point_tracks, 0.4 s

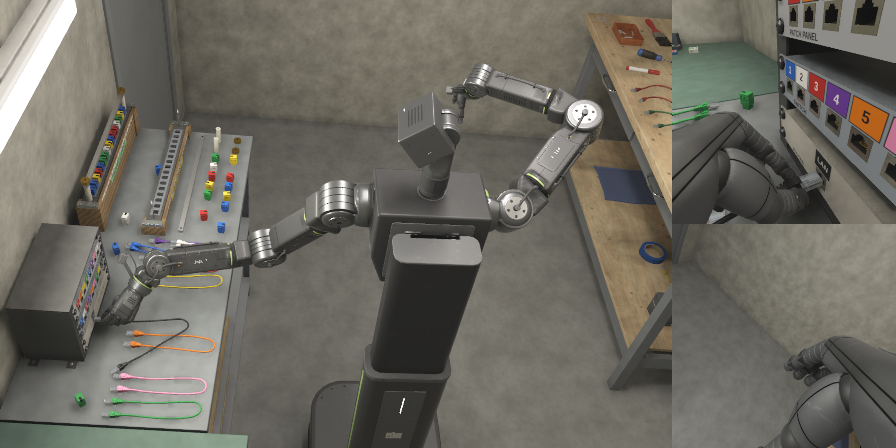R 363 -337 2105, -8 70 71, -2 -71 70, 81, tips 13 -10 103, 18 89 104, 3 90 105, -11 90 102, -24 88 86. L -607 249 1858, -71 50 49, 6 -65 76, 3, tips 15 -27 104, 13 -48 105, 6 -38 53, -8 -36 47, -18 -35 43. Base. Camera 1588, 8 -70 -71
0: (465.7, 75.4, 2.020)
1: (459.6, 119.9, 2.070)
2: (454.8, 99.6, 2.140)
3: (0.013, -0.010, 0.103)
4: (0.018, 0.089, 0.104)
5: (0.003, 0.090, 0.105)
6: (-0.011, 0.090, 0.102)
7: (-0.024, 0.088, 0.086)
10: (129.8, 297.2, 1.799)
11: (105.1, 314.6, 1.867)
12: (102.3, 321.3, 1.849)
13: (0.015, -0.027, 0.104)
14: (0.013, -0.048, 0.105)
15: (0.006, -0.038, 0.053)
16: (-0.008, -0.036, 0.047)
17: (-0.018, -0.035, 0.043)
base: (0.000, 0.000, 0.000)

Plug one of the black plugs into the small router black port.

0: (465.7, 75.4, 2.020)
1: (459.5, 119.9, 2.070)
2: (454.8, 99.5, 2.141)
10: (125.5, 296.8, 1.799)
11: (100.8, 314.6, 1.866)
12: (98.4, 320.4, 1.850)
13: (0.014, -0.040, 0.100)
14: (0.015, -0.036, 0.101)
